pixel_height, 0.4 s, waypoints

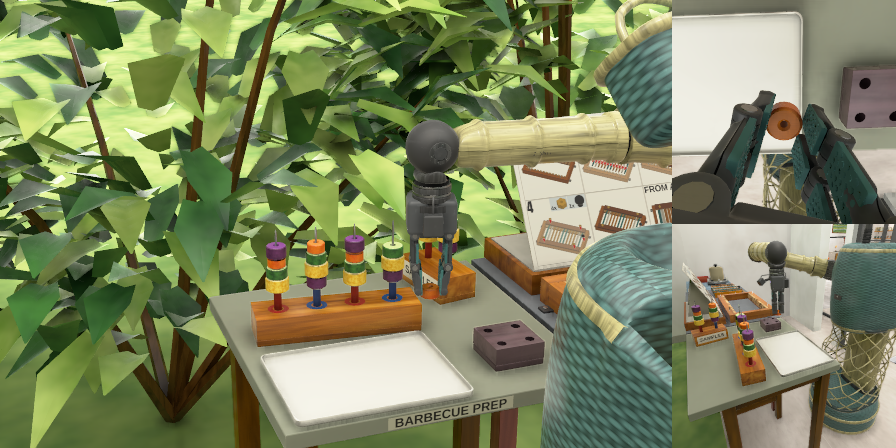R 150 730 1680, 0 100 -1, 100 0 -1, 28. Camera 891, 0 35 94, 100 1 0

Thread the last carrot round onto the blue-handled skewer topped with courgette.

R411230219501500500490
